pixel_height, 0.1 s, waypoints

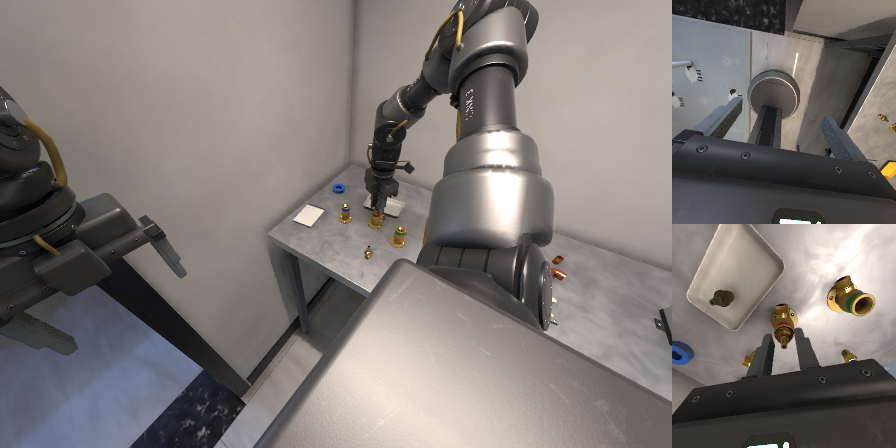R 135 502 602, 0 100 0, 46 0 -89, 29. L -251 264 142, 0 100 0, 62 0 79, 110. Camera 579, 0 69 72, 100 0 0

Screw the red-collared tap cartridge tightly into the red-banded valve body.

R376206078500441500500 L125300316
